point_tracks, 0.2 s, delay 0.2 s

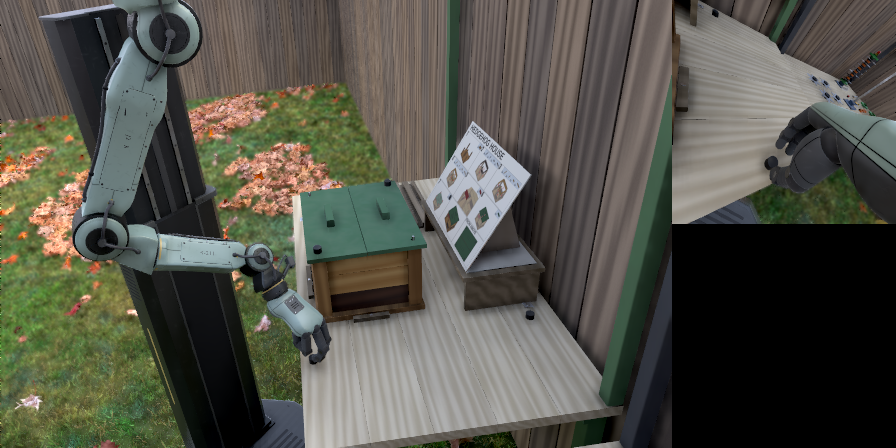R -62 306 1252, 9 87 49, 77 25 -59, 31, tips 19 31 149, 31 81 150, 8 81 149, -13 48 79. Base. Camera 897, -9 -87 -49
0: (303.8, 309.1, 1.194)
1: (302.0, 343.5, 1.267)
2: (317.4, 351.7, 1.237)
3: (0.019, 0.031, 0.149)
4: (0.031, 0.081, 0.150)
5: (0.008, 0.081, 0.149)
6: (-0.013, 0.048, 0.079)
base: (0.000, 0.000, 0.000)

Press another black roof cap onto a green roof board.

0: (306.5, 317.1, 1.208)
1: (304.6, 350.7, 1.282)
2: (319.9, 358.9, 1.252)
3: (0.020, 0.031, 0.149)
